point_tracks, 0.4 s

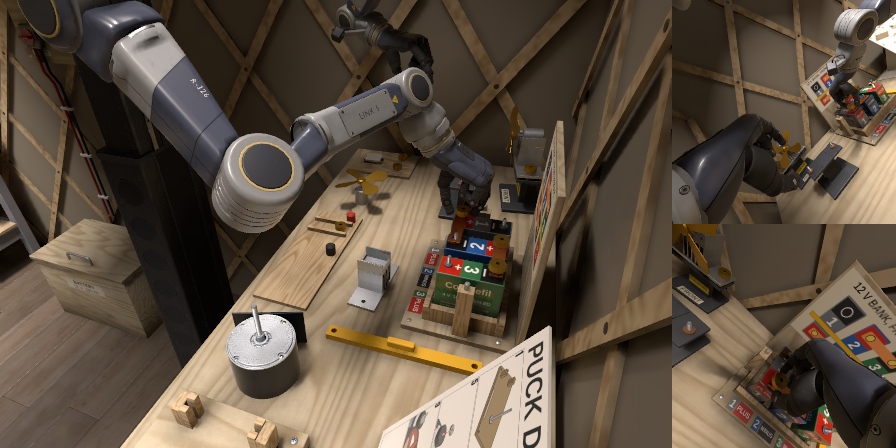R 227 -27 789, 4 82 57, 98 8 -19, 16, tips 14 25 124, 15 67 125, 6 44 63, -10 43 56, -22 41 51. L 182 -311 978, 41 90 17, -56 10 82, 31, tips 15 -15 125, 15 -78 125, 6 -43 74, -10 -41 66, -22 -39 59. Base. Camera 574, -5 -82 -57
0: (471.3, 145.9, 0.721)
1: (451.8, 207.0, 0.793)
2: (472.5, 208.5, 0.786)
3: (0.014, 0.025, 0.124)
4: (0.015, 0.067, 0.125)
5: (0.006, 0.044, 0.063)
6: (-0.010, 0.043, 0.056)
7: (-0.022, 0.041, 0.051)
10: (396.6, 30.0, 0.958)
11: (409.3, 86.6, 0.999)
12: (425.6, 78.4, 0.958)
13: (0.015, -0.015, 0.125)
14: (0.015, -0.078, 0.125)
15: (0.006, -0.043, 0.074)
16: (-0.010, -0.041, 0.066)
17: (-0.022, -0.039, 0.059)
base: (0.000, 0.000, 0.000)

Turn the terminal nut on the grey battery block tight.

0: (471.1, 146.0, 0.721)
1: (455.0, 210.7, 0.782)
2: (469.5, 204.8, 0.796)
3: (0.015, 0.026, 0.124)
5: (0.006, 0.044, 0.073)
6: (-0.010, 0.041, 0.062)
7: (-0.022, 0.040, 0.057)
10: (396.6, 29.9, 0.958)
11: (409.4, 86.6, 0.999)
12: (425.7, 78.3, 0.958)
15: (0.006, -0.044, 0.074)
16: (-0.010, -0.041, 0.065)
17: (-0.021, -0.039, 0.059)
